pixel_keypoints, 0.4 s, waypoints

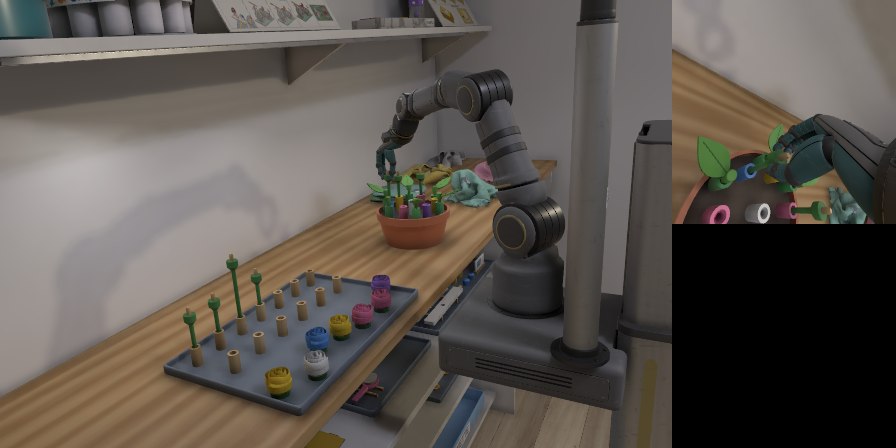R 141 -131 1504, 9 95 30, -49 -23 85, 15, tips 13 25 104, 20 53 105, 5 54 105. Base. Camera 524, -8 -95 -30

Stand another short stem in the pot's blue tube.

R548371503t500499500i500501500m500501500 B500500500
